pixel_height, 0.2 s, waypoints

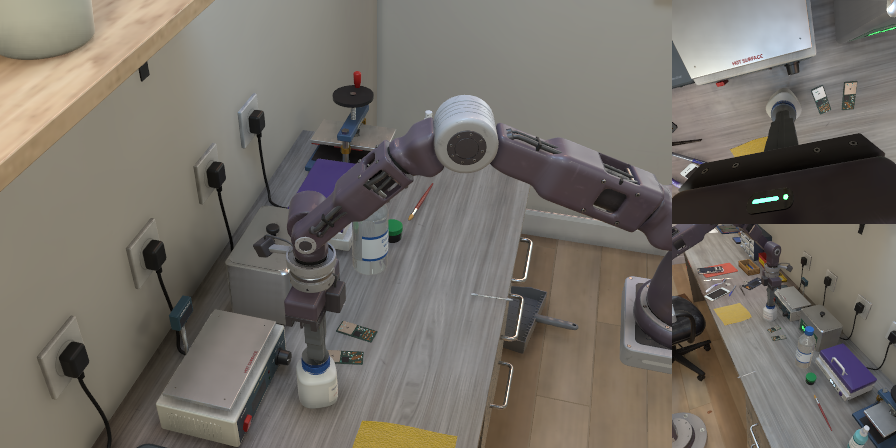R -54 882 851, 0 100 0, 30 0 95, 0. Camera 984, -2 60 80, 100 3 0

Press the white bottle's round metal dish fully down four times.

R315347108
